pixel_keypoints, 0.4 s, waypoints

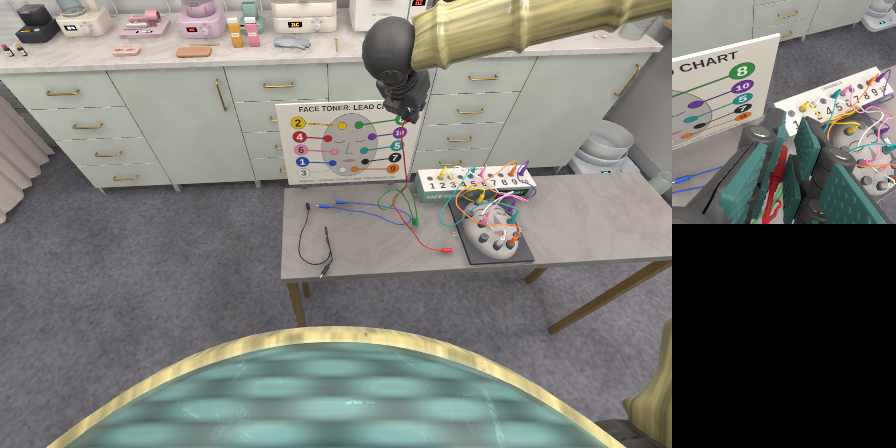R 167 -251 692, 37 4 93, 82 46 -34, 11. Base. Camera 809, 0 -60 -80

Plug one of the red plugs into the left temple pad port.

R578162263571227311582230318 B500500500
